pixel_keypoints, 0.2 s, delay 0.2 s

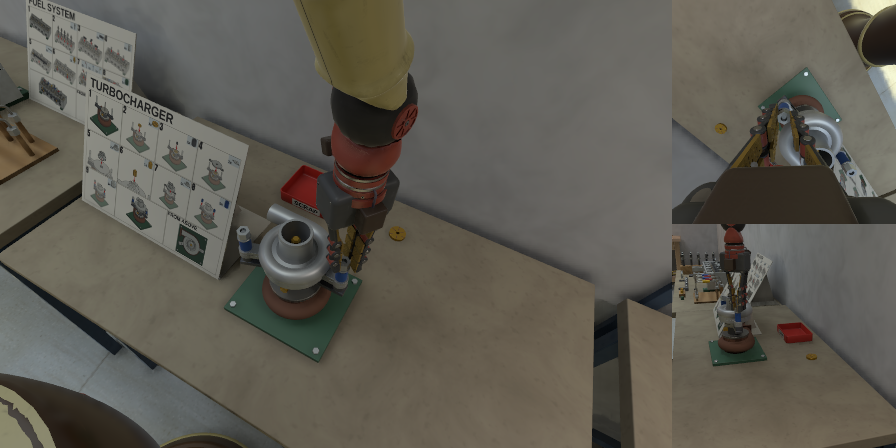R 13 55 546, -8 62 78, -89 31 -34, 18. Base. Camera 672, 9 -62 -78

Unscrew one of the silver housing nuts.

R517477500510542499506557500 B500500500
